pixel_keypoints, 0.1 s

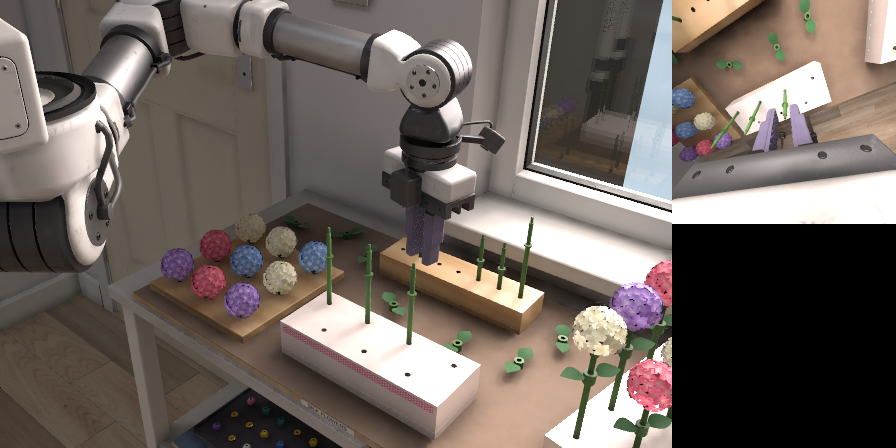R 107 32 873, 0 87 49, 60 39 -70, 18. Base. Camera 1408, 0 -88 -48

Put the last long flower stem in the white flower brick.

R620371516
